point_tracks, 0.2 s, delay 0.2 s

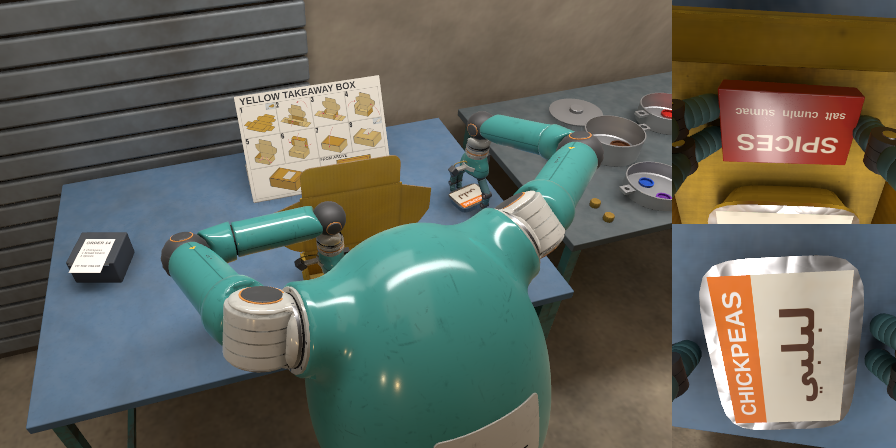R 377 -78 1556, 3 74 67, -49 -58 65, 100, tips 0 -59 145, 12 58 147, -12 58 147. L -6 160 1312, 4 73 68, -22 -66 72, 75, tips 0 50 145, 12 -42 143, -12 -43 146. Base. Camera 1029, -3 -73 -68
0: (474.2, 161.1, 1.475)
1: (482.5, 207.4, 1.517)
2: (454.8, 184.4, 1.595)
3: (0.000, -0.059, 0.145)
4: (0.012, 0.058, 0.147)
5: (-0.012, 0.058, 0.147)
10: (330.2, 255.1, 1.230)
11: (328.1, 275.4, 1.346)
12: (336.8, 305.2, 1.278)
13: (0.000, 0.050, 0.145)
14: (0.012, -0.042, 0.143)
15: (-0.012, -0.043, 0.146)
base: (0.000, 0.000, 0.000)

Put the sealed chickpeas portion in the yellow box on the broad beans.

0: (474.2, 161.0, 1.475)
1: (480.9, 206.0, 1.521)
2: (456.2, 185.4, 1.590)
3: (0.000, -0.052, 0.145)
4: (0.012, 0.051, 0.147)
5: (-0.012, 0.051, 0.147)
10: (330.2, 255.2, 1.231)
11: (328.8, 277.7, 1.341)
12: (336.1, 302.9, 1.283)
13: (0.000, 0.044, 0.146)
14: (0.012, -0.037, 0.142)
15: (-0.012, -0.039, 0.146)
